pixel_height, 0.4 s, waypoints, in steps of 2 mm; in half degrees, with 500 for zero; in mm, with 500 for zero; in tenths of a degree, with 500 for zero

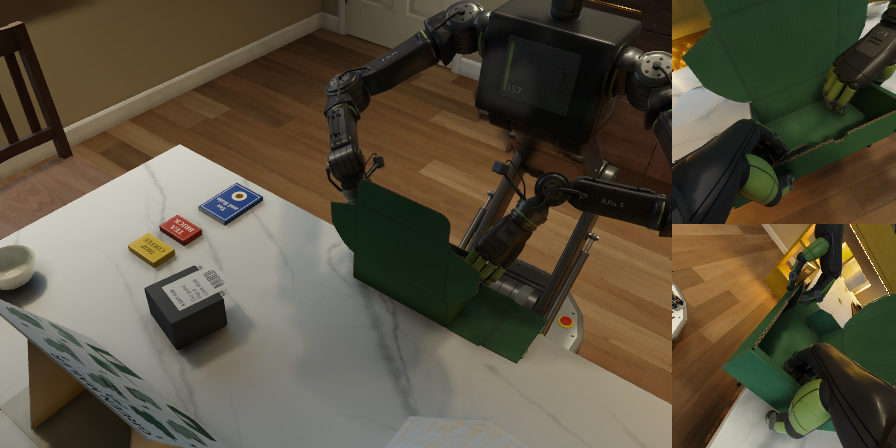R 97 944 1029, -11 99 -11, 80 2 -60, 49, tips 15 15 124, 21 78 125, 4 79 126, -12 79 121, -28 81 109. L 287 914 979, -28 93 24, 64 -1 77, 14, tips 15 -37 121, 20 -62 123, 4 -70 124, -12 -72 122, -27 -73 109. Base. Camera 1713, 0 64 77, 100 -1 0

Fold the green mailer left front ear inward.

R378263376502500503510t500500500i502523499m500500500r500500500l500500500 L469261400500496497486t504483494i500511498m500510499r500509500l500509500 B500500500
